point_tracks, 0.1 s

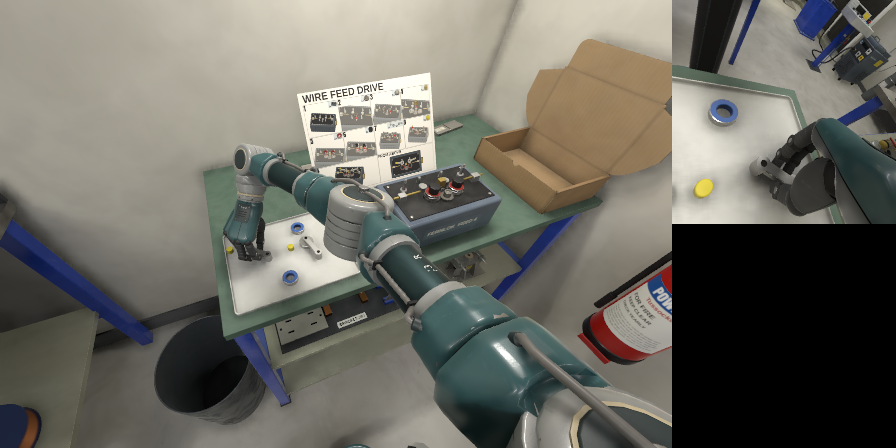R -196 70 702, 1 68 74, -30 71 -64, 9, tips 15 33 124, 24 57 126, 6 57 124, -10 40 59, -21 40 53. Camera 1442, 0 -67 -74
0: (244.2, 217.7, 0.613)
1: (258.9, 246.5, 0.711)
2: (253.3, 255.6, 0.692)
3: (0.015, 0.033, 0.124)
4: (0.024, 0.057, 0.126)
5: (0.006, 0.057, 0.124)
6: (-0.010, 0.040, 0.059)
7: (-0.021, 0.040, 0.053)

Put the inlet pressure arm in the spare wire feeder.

0: (246.5, 208.7, 0.599)
1: (260.5, 241.0, 0.693)
2: (256.2, 247.0, 0.681)
3: (0.017, 0.046, 0.120)
4: (0.022, 0.048, 0.122)
5: (0.006, 0.051, 0.122)
6: (-0.010, 0.041, 0.057)
7: (-0.021, 0.041, 0.051)
